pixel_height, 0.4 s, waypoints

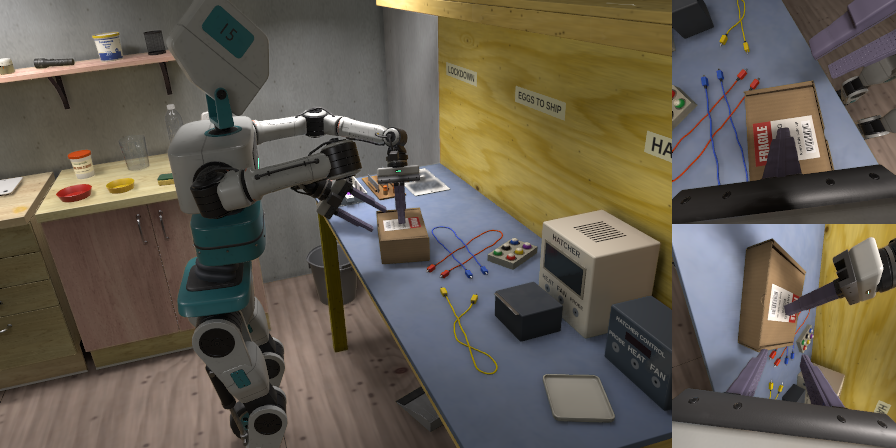R 51 705 1511, 81 59 1, 59 -81 0, 60. L 136 763 1604, -1 91 -42, -100 0 2, 0. Base. Camera 859, -4 43 90, 100 9 0

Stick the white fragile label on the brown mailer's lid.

R375218157500501500500 L399218101500500500501 B500500500
